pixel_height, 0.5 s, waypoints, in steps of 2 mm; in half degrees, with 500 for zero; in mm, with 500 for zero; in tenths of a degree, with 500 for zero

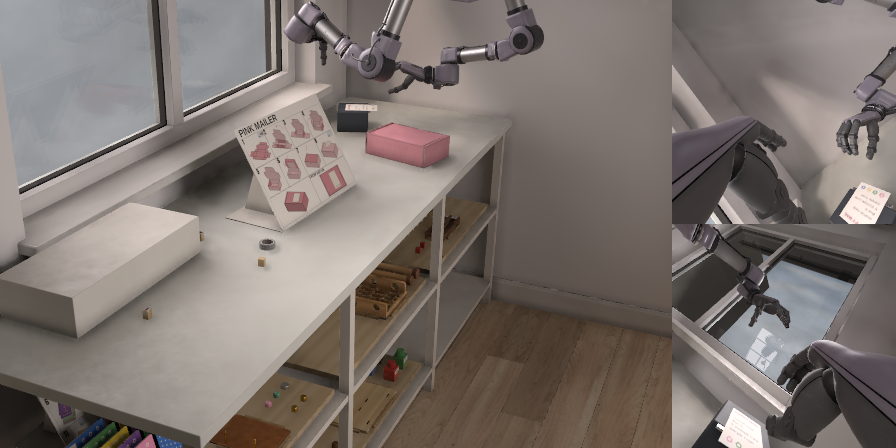R 189 849 3141, -80 60 3, -60 -80 2, 40, tips 15 20 124, 23 74 125, 5 74 125, -13 74 122, -34 75 110. L -13 703 3049, 26 82 51, -38 58 -73, 96, tips 15 13 123, 26 -102 126, 5 -106 125, -16 -106 122, -40 -102 103. Base. Camera 1793, 0 41 91, 100 -1 0

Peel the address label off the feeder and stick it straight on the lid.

R383104434501501516488t500506500i500492500m500493500r500492500l502493500 L330048545500500500499t500499501i500496498m500501500r500501500l500500501 B500500500
